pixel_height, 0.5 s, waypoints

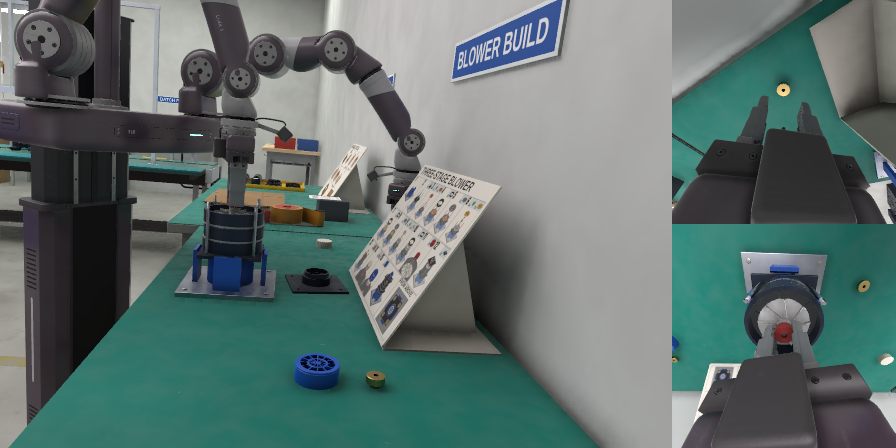R -182 151 983, 0 100 0, -30 0 95, 25. L 183 238 1239, 0 100 0, -56 0 -83, 43. Base. Camera 326, 2 18 98, 100 -9 0

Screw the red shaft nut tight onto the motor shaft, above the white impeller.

R234198174500425500510 L400232088 B500500500
